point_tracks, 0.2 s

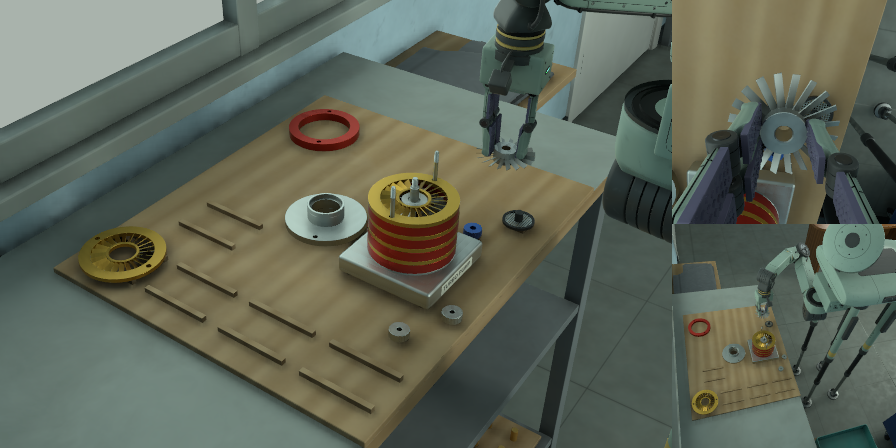R 242 -117 1266, 1 81 59, 89 26 -37, 32. Base. Camera 780, -1 -81 -59
0: (515.6, 63.0, 1.195)
1: (488.5, 136.3, 1.276)
2: (523.7, 144.7, 1.256)
base: (0.000, 0.000, 0.000)

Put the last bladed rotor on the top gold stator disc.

0: (499.8, 47.0, 1.154)
1: (475.6, 125.7, 1.230)
2: (506.3, 130.5, 1.219)
